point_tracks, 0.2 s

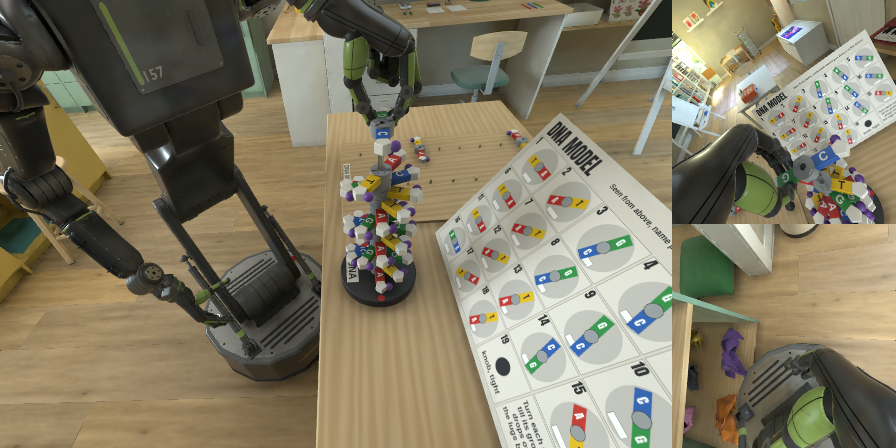R -314 223 887, 73 -9 68, 2 99 11, 96, tips 15 -12 123, 21 106 124, 4 106 125, -13 107 122, -28 104 102. L 59 -141 397, 12 75 65, -99 8 9, 11, tips 14 -34 124, 24 -59 125, 6 -61 125, -10 -43 56, -22 -42 51. Base. Camera 1307, -8 -70 -71
0: (182.3, 311.8, 0.806)
1: (225.4, 280.5, 0.881)
2: (227.8, 319.2, 0.893)
3: (0.015, -0.012, 0.123)
4: (0.021, 0.106, 0.124)
5: (0.004, 0.106, 0.125)
6: (-0.013, 0.107, 0.122)
7: (-0.028, 0.104, 0.102)
10: (378.0, 0.9, 0.319)
11: (368.8, 115.3, 0.398)
12: (392.7, 112.6, 0.396)
13: (0.014, -0.034, 0.124)
14: (0.024, -0.059, 0.125)
15: (0.006, -0.061, 0.125)
16: (-0.010, -0.043, 0.056)
17: (-0.022, -0.042, 0.051)
base: (0.000, 0.000, 0.000)

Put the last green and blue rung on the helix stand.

0: (182.4, 311.7, 0.806)
1: (225.4, 280.5, 0.881)
2: (227.8, 319.2, 0.893)
10: (374.7, 4.3, 0.322)
11: (370.4, 116.8, 0.401)
12: (385.8, 115.1, 0.399)
13: (0.017, -0.052, 0.117)
14: (0.022, -0.050, 0.121)
15: (0.006, -0.052, 0.121)
16: (-0.011, -0.042, 0.056)
